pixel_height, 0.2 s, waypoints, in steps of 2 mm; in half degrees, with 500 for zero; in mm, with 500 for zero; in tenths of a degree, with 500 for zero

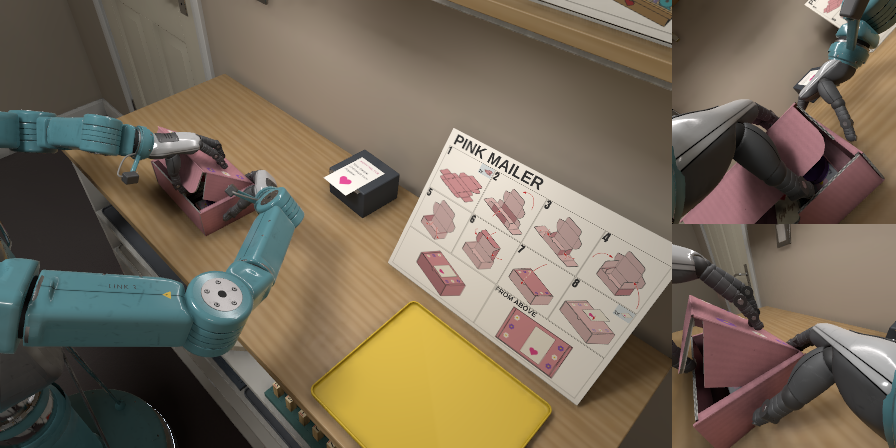R -214 761 836, -69 67 29, 31 -10 95, 96, tips 15 -12 123, 21 108 123, 4 107 125. L -283 703 846, 28 94 17, -81 33 -49, 84, tips 16 9 123, 22 -92 127, 4 -89 126. Base. Camera 1630, 0 71 70, 100 0 0

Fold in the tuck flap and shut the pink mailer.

R238196434500500500500t500500500i501502499m500500500 L203173464500500500485t499498501i500518501m499511502 B500500500
